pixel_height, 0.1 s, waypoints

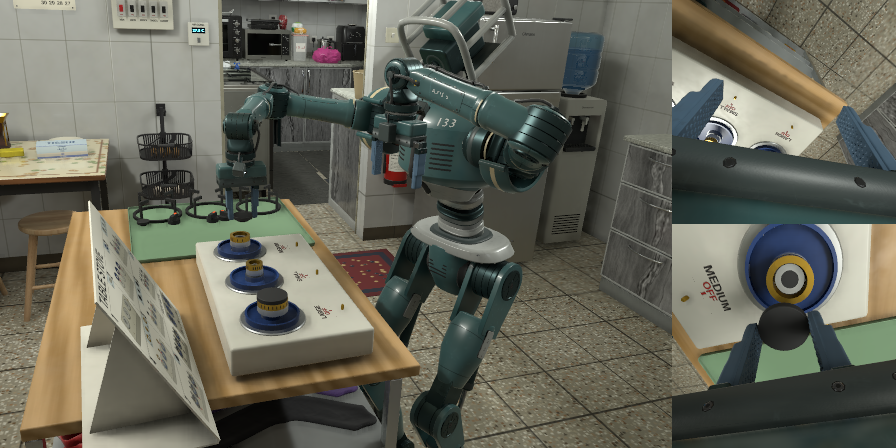R -204 480 1333, 1 100 2, -95 2 -33, 45. L 140 336 1201, 0 100 0, 62 0 -78, 110. Base. Camera 632, 1 35 94, 100 -4 0

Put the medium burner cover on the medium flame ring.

R238221140499500501492 L395174297 B500499500
